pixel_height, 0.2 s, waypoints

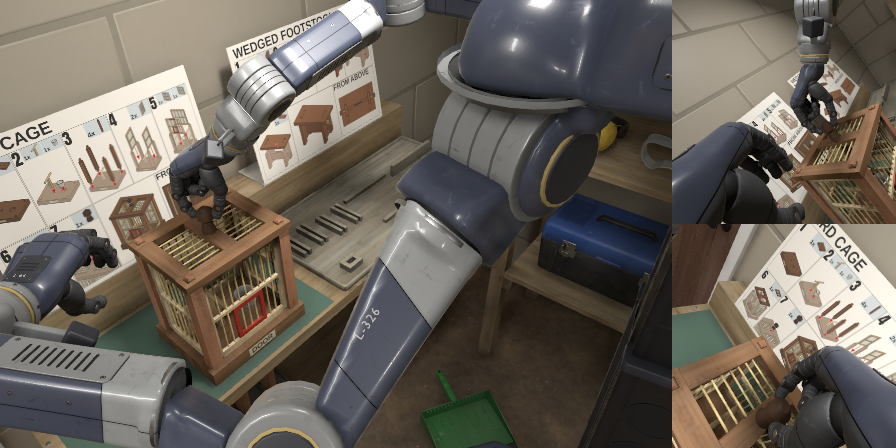R -233 484 677, -4 100 2, -96 -4 27, 11, tips 11 29 124, 20 65 125, 7 45 70, -10 42 62, -22 41 56. L -315 444 482, 5 82 57, -7 57 -82, 34, tips 15 -22 124, 21 -71 126, 4 -71 126, -13 -72 122, -28 -74 109. Base. Camera 751, -3 61 79, 100 5 0

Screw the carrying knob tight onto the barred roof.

R203210268500500500489t508511497i497490497m500500499r500500500l500500500 L101279307500500500501t500500500i500500500m500500500r500500500l500500500
